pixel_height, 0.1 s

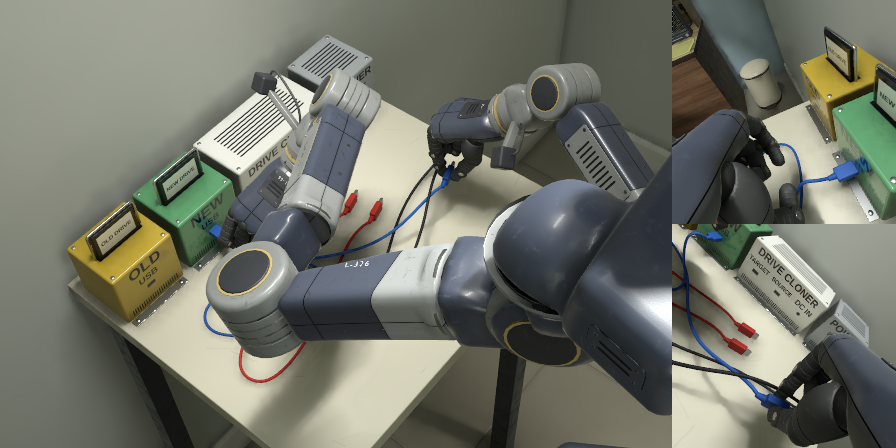R 79 1038 910, -12 99 5, -87 -13 48, 0, tips 15 36 124, 16 54 126, 7 45 63, -10 43 56, -22 42 50. L -193 1025 806, -28 95 16, 64 6 77, 9, tips 18 -30 107, 18 -64 108, 7 -44 74, -10 -40 66, -21 -39 59. Base. Camera 1112, -6 78 62, 100 7 0

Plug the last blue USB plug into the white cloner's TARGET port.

R434159081503478513500t504525490i505475488m500500500r500500500l500500500 L258223091514504487501t500500500i500500500m500500500r500500500l500500500 B500500500
